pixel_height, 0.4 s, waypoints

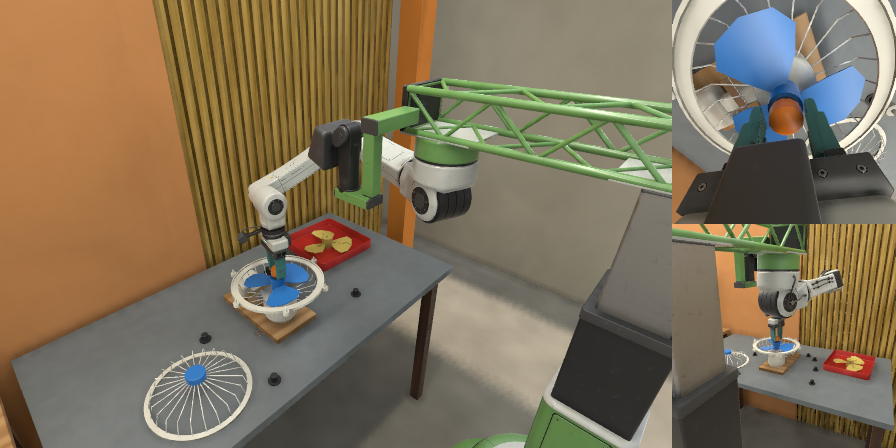R -183 680 964, 0 100 0, 52 0 -85, 47. Base. Camera 873, 0 48 88, 100 1 0

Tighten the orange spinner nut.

R276269192500399500500 B500500500
